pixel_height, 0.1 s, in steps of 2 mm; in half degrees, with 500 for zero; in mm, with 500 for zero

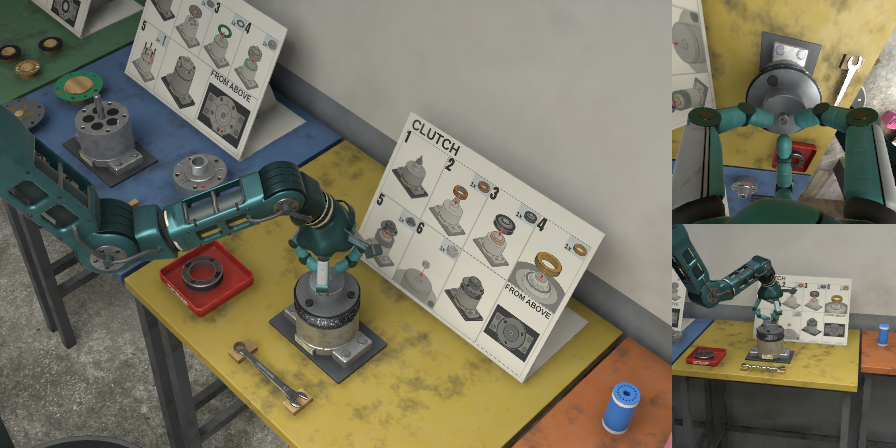R -14 1197 1027, 0 100 0, -91 0 -41, 28, tips 0 -22 137, 19 11 136, -19 11 137. Camera 2177, 0 72 69, 100 0 0

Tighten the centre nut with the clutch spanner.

R317275498500496501513t500494500i506504500m494504500
